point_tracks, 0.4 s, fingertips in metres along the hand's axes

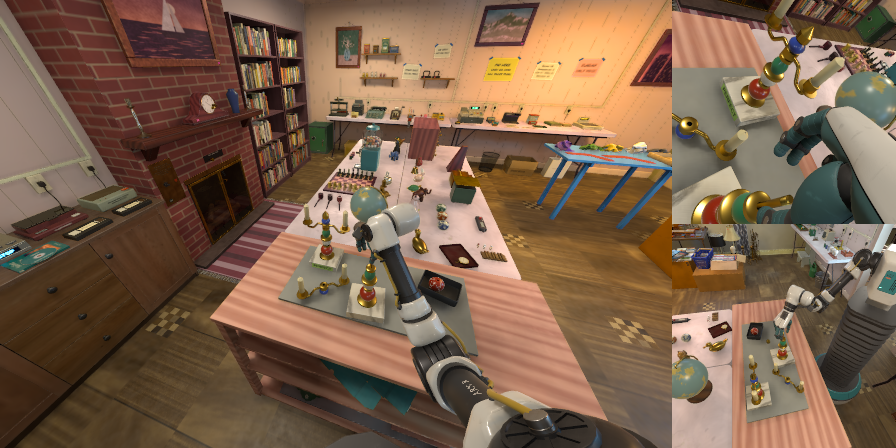R 100 96 725, 0 82 58, -38 -54 75, 48, tips 15 15 124, 24 78 126, 6 79 126, -10 40 66, -21 39 60. Base. Camera 1556, 0 -81 -58
0: (369.4, 222.4, 0.655)
1: (371.2, 259.7, 0.699)
2: (361.0, 246.2, 0.751)
3 thumb: (0.015, 0.015, 0.124)
4 index: (0.024, 0.078, 0.126)
5 middle: (0.006, 0.079, 0.126)
6 ring: (-0.010, 0.040, 0.066)
7 little: (-0.021, 0.039, 0.060)
base: (0.000, 0.000, 0.000)

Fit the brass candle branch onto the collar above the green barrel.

0: (346.8, 237.3, 0.716)
1: (350.0, 270.7, 0.760)
2: (341.8, 257.5, 0.812)
4 index: (0.024, 0.079, 0.126)
7 little: (-0.021, 0.039, 0.059)
